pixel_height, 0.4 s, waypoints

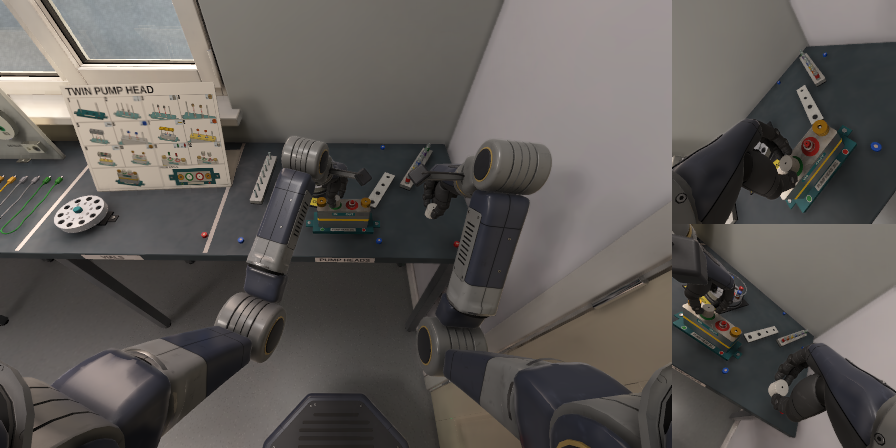R 206 443 390, 0 100 0, -1 0 100, 18, tips 15 30 124, 24 62 126, 6 63 125, -10 43 56, -22 41 51. L -2 525 494, 0 100 -1, -34 -1 -94, 24, tips 15 -27 125, 24 -66 125, 6 -66 125, -10 -40 60, -21 -40 55. Base. Head 0 52. Camera 636, 0 79 61, 100 0 0

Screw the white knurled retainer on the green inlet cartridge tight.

R432206193500500500485t502512497i498492497m500495498r500499501l501499501 L334197111500411501501t500500500i500499500m500499500r500500505l500501504 B500500500
